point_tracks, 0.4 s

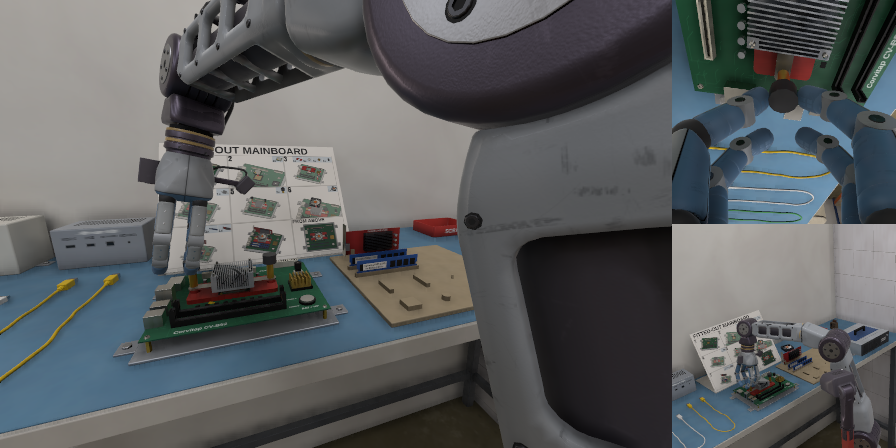R -228 51 377, -18 98 11, 49 19 -85, 19, tips 18 -17 147, 18 17 147, -18 17 147, -18 -17 147. Base. Head -19 12. Camera 214, 0 -98 -22
0: (185.7, 175.4, 0.364)
1: (175.9, 255.0, 0.393)
2: (175.4, 263.2, 0.361)
3: (0.018, -0.017, 0.147)
4: (0.018, 0.017, 0.147)
5: (-0.018, 0.017, 0.147)
6: (-0.018, -0.017, 0.147)
base: (0.000, 0.000, 0.000)
head: (-0.329, 0.217)

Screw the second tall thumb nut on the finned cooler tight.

0: (185.2, 176.2, 0.359)
1: (184.1, 254.7, 0.398)
2: (174.3, 259.4, 0.378)
3: (0.018, 0.001, 0.139)
4: (0.018, -0.010, 0.134)
5: (-0.018, -0.008, 0.135)
6: (-0.018, 0.006, 0.136)
head: (-0.329, 0.218)
